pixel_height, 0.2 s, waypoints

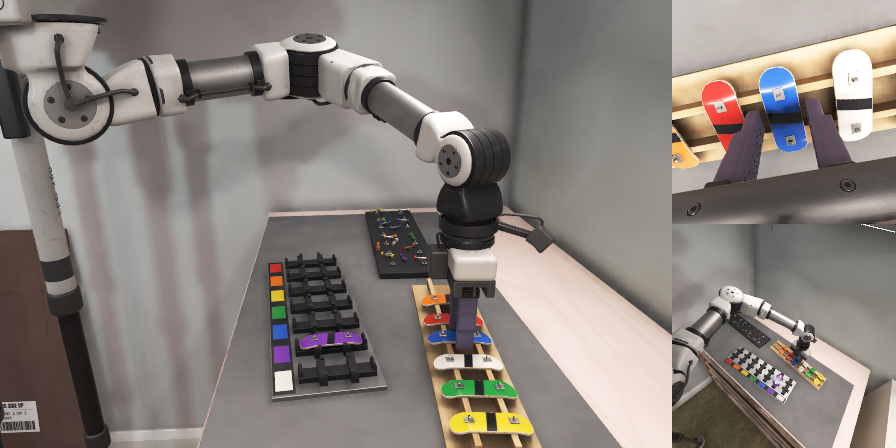R 154 334 569, 0 100 0, -5 0 -100, 37. Base. Camera 375, -1 31 95, 100 2 0

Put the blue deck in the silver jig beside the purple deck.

R460330038500501500485 B500500500
